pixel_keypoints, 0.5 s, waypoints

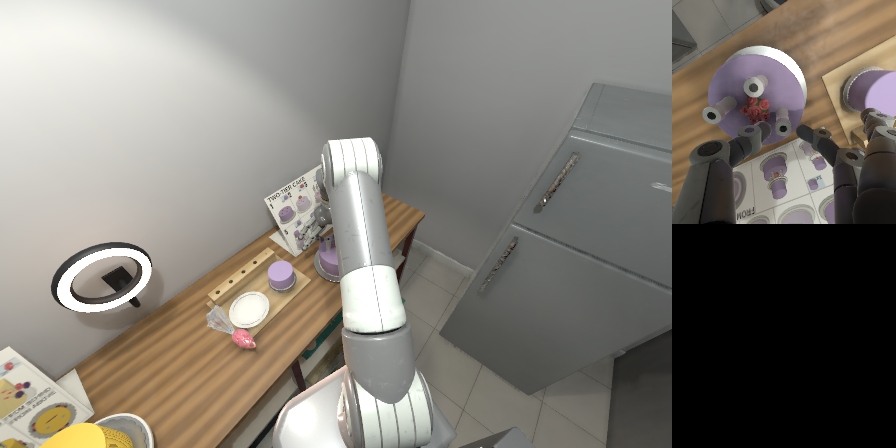R -31 51 1069, -5 72 69, -94 20 -27, 33, tips 0 -30 175, 30 106 171, 0 27 178, -30 106 171. Base. Camera 962, 0 -71 -70

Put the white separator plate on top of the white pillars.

R477480434495513443462517437t500461500i500519486m500539500r500519486 B501500500
